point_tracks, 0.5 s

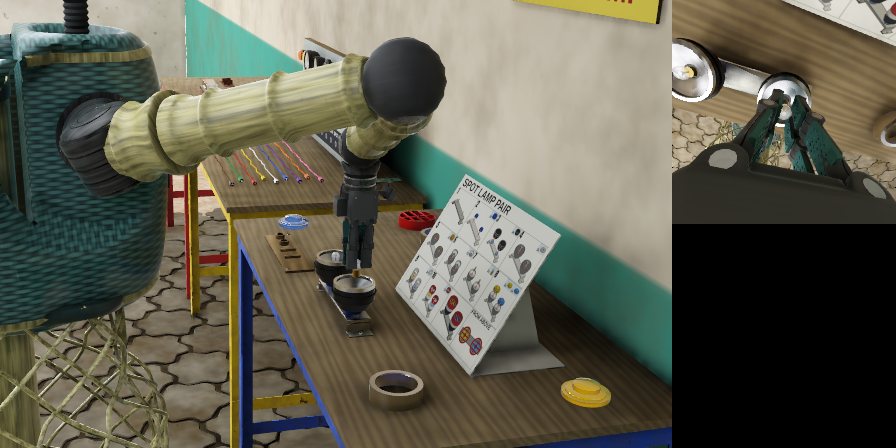R 42 67 1754, -3 95 32, 27 32 -91, 14. Base. Camera 751, 3 -95 -31
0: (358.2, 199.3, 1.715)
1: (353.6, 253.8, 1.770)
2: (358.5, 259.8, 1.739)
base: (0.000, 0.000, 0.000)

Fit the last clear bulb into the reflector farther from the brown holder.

0: (356.4, 206.5, 1.721)
1: (352.9, 261.5, 1.771)
2: (357.2, 266.6, 1.744)
